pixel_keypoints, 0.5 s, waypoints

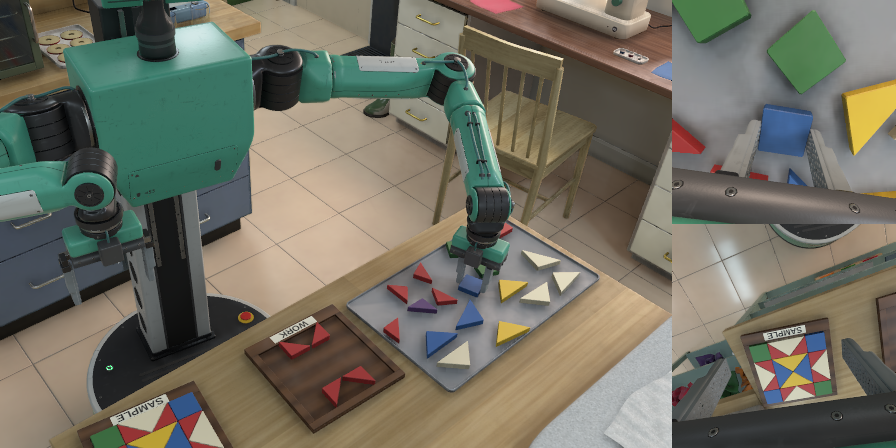R -363 98 1166, -4 78 62, 86 -29 41, 110. L 297 125 1554, -4 78 62, 86 34 -38, 45. Base. Camera 1853, 4 -79 -62

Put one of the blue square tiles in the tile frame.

R266502500 L643512490647584491622569490 B500500500
